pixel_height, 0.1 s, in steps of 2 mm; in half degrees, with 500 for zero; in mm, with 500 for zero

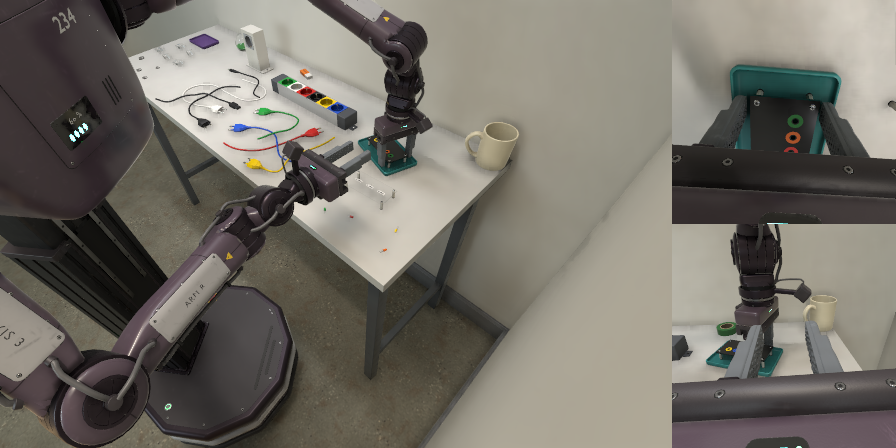R 19 445 558, 75 -1 66, 66 -8 -75, 40. L 127 591 719, 0 100 1, -91 0 -41, 70. Camera 1416, -4 77 64, 100 5 0

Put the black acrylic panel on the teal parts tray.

R355151485500500500500 L394155413500500500500
